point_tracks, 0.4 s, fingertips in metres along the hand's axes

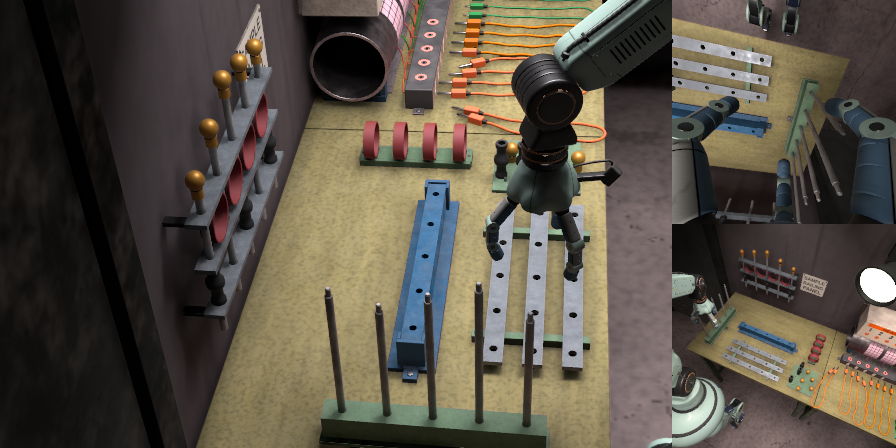R 283 32 1542, 9 78 62, -48 58 -66, 105, tips 0 -64 147, 51 30 147, -51 30 147. Base. Camera 1319, -8 -78 -63
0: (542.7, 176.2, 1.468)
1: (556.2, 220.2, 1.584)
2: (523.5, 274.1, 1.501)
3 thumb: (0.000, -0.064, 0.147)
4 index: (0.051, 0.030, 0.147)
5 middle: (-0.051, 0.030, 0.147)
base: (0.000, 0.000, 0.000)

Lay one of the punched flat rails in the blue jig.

0: (529.7, 180.1, 1.547)
1: (547.8, 230.5, 1.646)
2: (507.3, 262.5, 1.599)
3 thumb: (0.000, -0.051, 0.147)
4 index: (0.035, 0.020, 0.147)
5 middle: (-0.035, 0.020, 0.147)
